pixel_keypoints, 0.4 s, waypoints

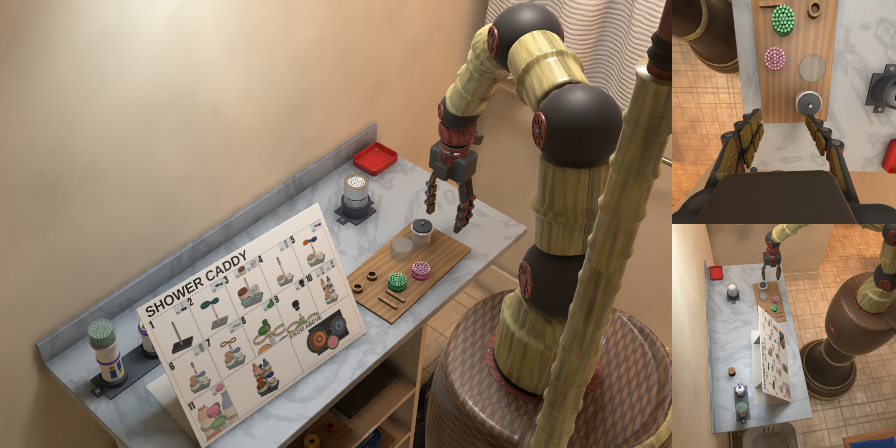R 245 -23 1883, -1 74 67, -77 -44 47, 70. Base. Camera 1370, 1 -74 -68

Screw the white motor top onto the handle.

R591410507 B500500500
